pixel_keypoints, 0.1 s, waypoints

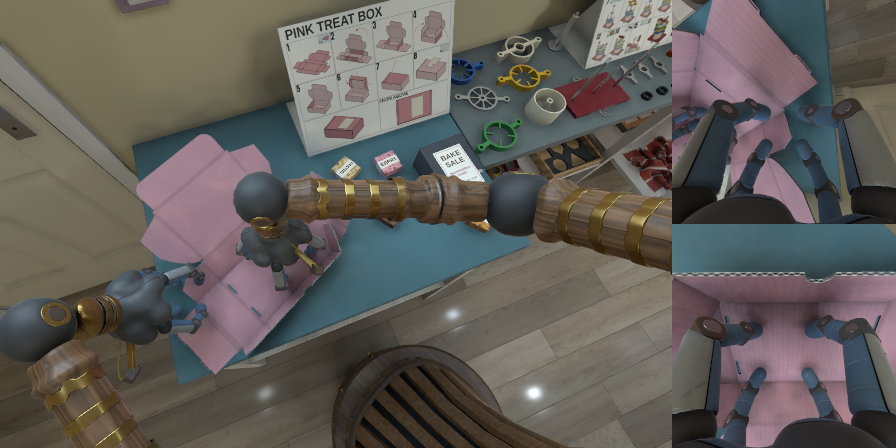R -119 69 771, -2 38 93, -100 6 -5, 89, tips 0 -54 179, 53 0 179, 0 54 179, -54 -1 179. L -315 151 712, 26 5 96, -60 79 12, 60, tips 0 40 178, 40 0 179, 0 -40 178, -40 0 179. Base. Camera 763, 2 -38 -93

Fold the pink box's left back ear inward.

R441521519474545516422549516t500497501i505500503m498508502r492501503 L322628495356631495375591496t500500500i499500500m500500500r500500500 B500499500
